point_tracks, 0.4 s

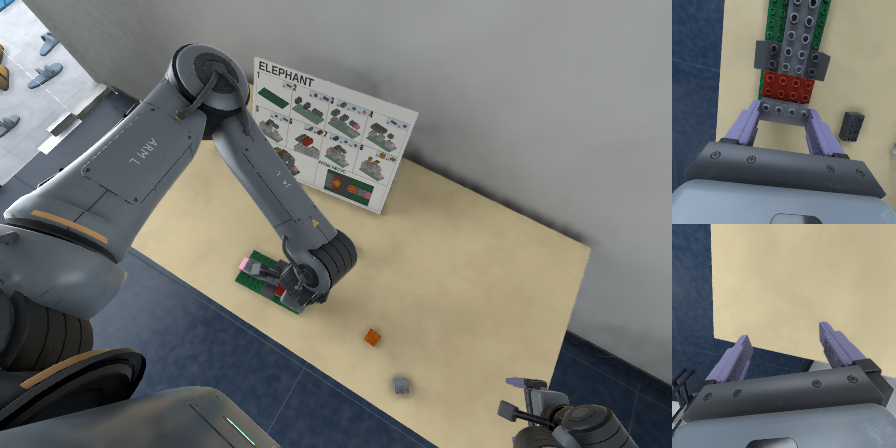R 365 374 634, 0 36 93, 7 -93 36, 94. L -84 152 736, -16 28 95, 45 -83 32, 63. Base. Camera 837, 0 -36 -93
0: (557.0, 424.0, 0.522)
1: (521.6, 443.7, 0.614)
2: (514.0, 378.5, 0.655)
10: (301.8, 283.8, 0.622)
11: (307.2, 272.9, 0.749)
12: (289.9, 305.0, 0.723)
base: (0.000, 0.000, 0.000)

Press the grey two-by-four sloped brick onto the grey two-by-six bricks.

0: (557.1, 424.1, 0.522)
1: (521.7, 443.8, 0.614)
2: (514.1, 378.6, 0.655)
10: (301.8, 284.1, 0.624)
11: (306.2, 275.1, 0.749)
12: (291.0, 303.2, 0.726)
